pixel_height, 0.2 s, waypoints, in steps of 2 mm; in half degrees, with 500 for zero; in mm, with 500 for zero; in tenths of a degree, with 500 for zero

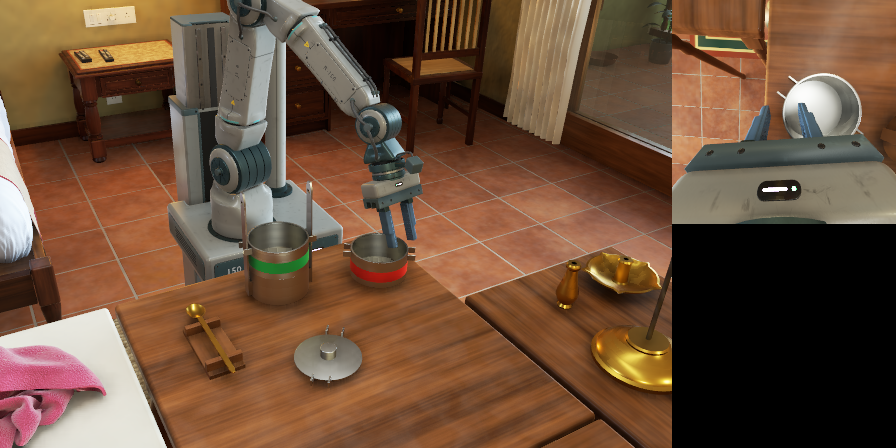R 141 665 1110, 23 92 -31, -79 0 -61, 40. Base. Camera 1530, 1 50 87, 100 -2 0

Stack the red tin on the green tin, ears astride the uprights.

R400245423500500500500 B500500500
